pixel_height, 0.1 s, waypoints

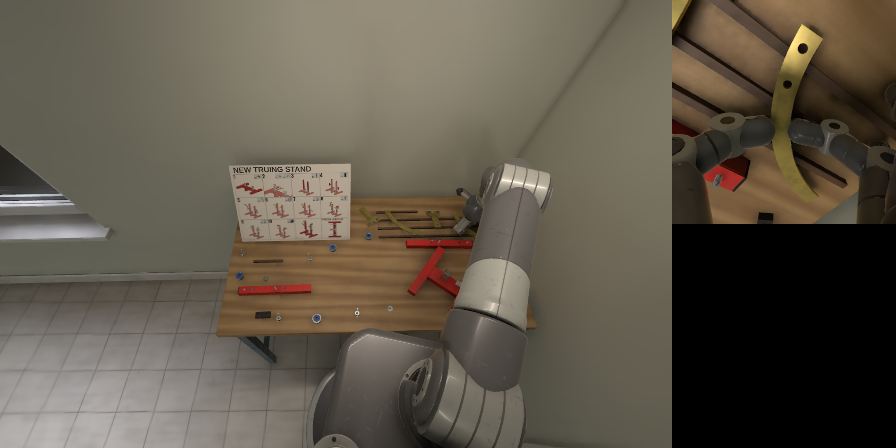R 518 965 623, 2 100 1, 82 -2 57, 10, tips 0 -20 158, 30 95 176, 0 13 160, -30 96 176. Base. Camera 980, 0 83 55, 100 0 0

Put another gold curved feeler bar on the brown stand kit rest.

R464227012498500502490t500502499i500500500m500497499r500500500 B500500500
